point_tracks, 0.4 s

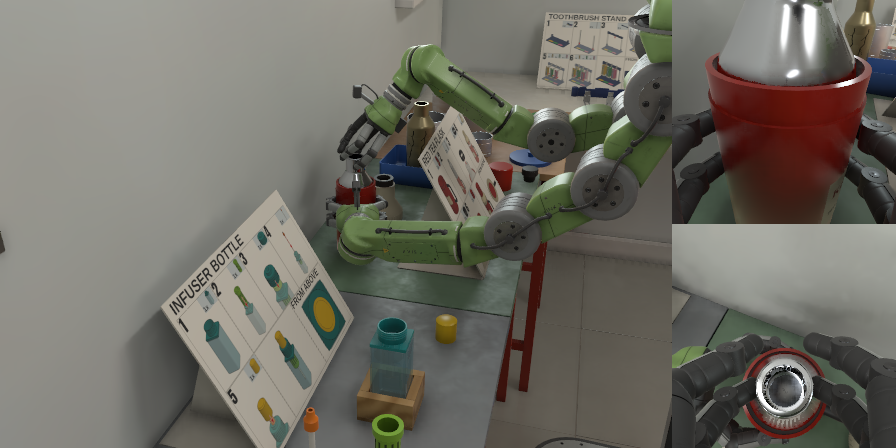R 32 -151 1612, -61 74 29, -11 -44 89, 28, tips 18 -22 147, 18 22 147, -18 25 147, -18 -25 147. L 45 -38 1660, -1 -28 96, 100 -3 0, 84, tips 18 51 147, 18 -49 146, -18 -49 146, -18 50 146. Base. Camera 815, -2 -90 -45
0: (383.4, 112.3, 1.578)
1: (350.6, 158.5, 1.591)
2: (348.0, 150.9, 1.634)
3: (0.018, -0.022, 0.147)
4: (0.018, 0.022, 0.147)
5: (-0.018, 0.025, 0.147)
6: (-0.018, -0.025, 0.147)
10: (356.8, 220.9, 1.545)
11: (377.5, 205.7, 1.660)
12: (332.0, 207.0, 1.660)
13: (0.018, 0.051, 0.147)
14: (0.018, -0.049, 0.146)
15: (-0.018, -0.049, 0.146)
16: (-0.018, 0.050, 0.146)
base: (0.000, 0.000, 0.000)

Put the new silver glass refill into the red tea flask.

0: (383.6, 115.9, 1.581)
1: (350.8, 162.1, 1.594)
2: (348.2, 154.3, 1.637)
5: (-0.018, -0.014, 0.129)
6: (-0.018, 0.014, 0.129)
10: (356.9, 221.5, 1.545)
11: (374.4, 206.2, 1.661)
12: (335.3, 207.2, 1.660)
13: (0.018, 0.007, 0.138)
14: (0.019, 0.008, 0.125)
15: (-0.017, 0.012, 0.126)
16: (-0.017, -0.010, 0.126)
